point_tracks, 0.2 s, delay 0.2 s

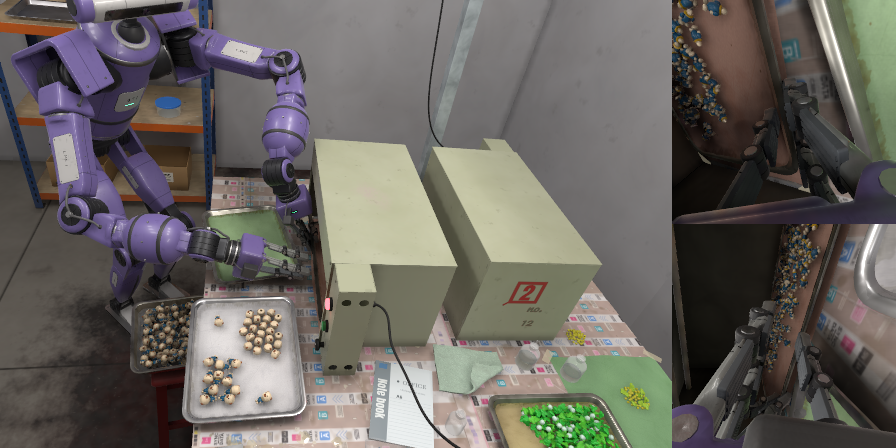R -98 118 1269, 91 26 32, -40 74 54, 30. L -73 40 1431, 32 72 62, -94 31 12, 12. Camera 941, 13 -78 -61
0: (253.3, 257.3, 1.230)
1: (301.0, 261.5, 1.255)
2: (294.1, 274.6, 1.282)
10: (295.0, 206.4, 1.356)
11: (305.0, 238.1, 1.433)
12: (315.3, 234.7, 1.429)

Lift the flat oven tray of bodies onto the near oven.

0: (254.2, 258.0, 1.231)
1: (301.8, 262.3, 1.256)
2: (294.9, 275.4, 1.283)
10: (295.6, 208.4, 1.362)
11: (307.1, 239.2, 1.438)
12: (313.4, 237.2, 1.436)
